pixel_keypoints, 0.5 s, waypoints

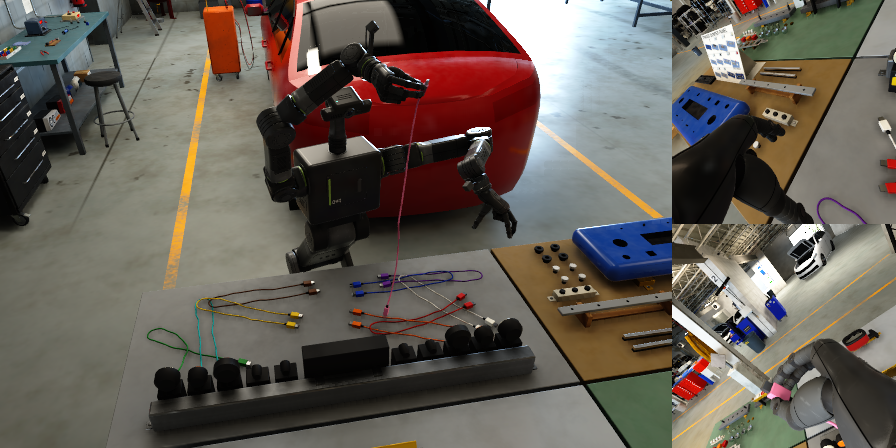R 212 -340 1288, 94 32 -13, -29 54 -79, 12, tips 15 33 124, 23 60 125, 6 61 125, -10 43 55, -22 42 51. L 522 20 1720, -3 90 44, -89 -23 39, 96, tips 15 12 123, 24 -105 124, 6 -106 125, -10 -40 66, -21 -39 60. Base. Camera 1191, -3 -84 -55

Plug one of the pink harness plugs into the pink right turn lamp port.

R538254485584272480583275487t503525490i498487496m500489495r500500500l500500500 L660458500637501500672513500t500500500i500500500r500500500l500500500 B500500500
